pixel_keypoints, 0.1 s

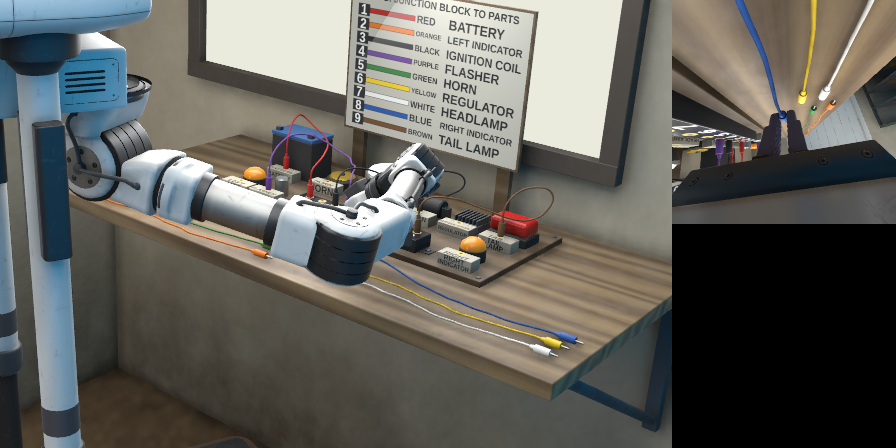R -4 15 1868, -63 48 61, -55 27 -79, 10. Base. Camera 727, 5 -93 -36

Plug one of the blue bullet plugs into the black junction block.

R544435500505494493499500497
